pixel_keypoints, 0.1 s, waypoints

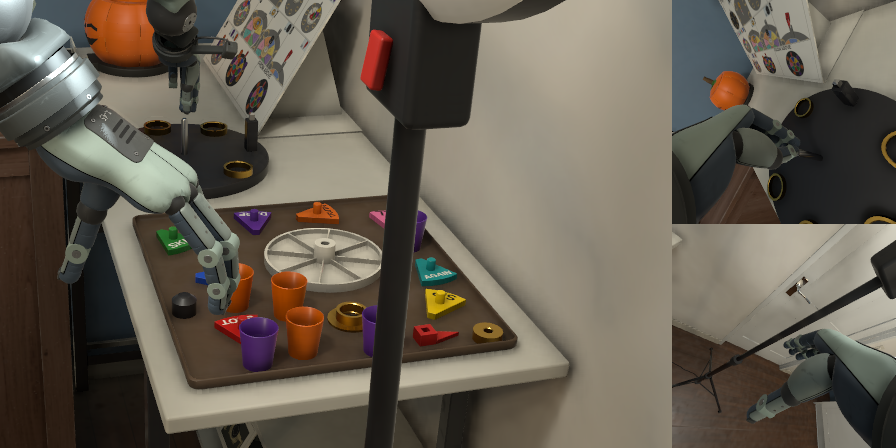R -121 34 709, -6 90 44, 99 10 -6, 81, tips 13 -10 103, 18 89 104, 3 90 105, -11 90 102. L -230 -183 1718, -6 90 44, 1 44 -90, 0, tips 13 -35 104, 20 -42 105, 5 -42 105, -9 -35 50. Base. Camera 707, 6 -90 -44

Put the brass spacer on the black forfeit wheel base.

R308315498235567499388591499 L364192480361317470365298491t500525500i500474500m500474500r500501504 B500500500
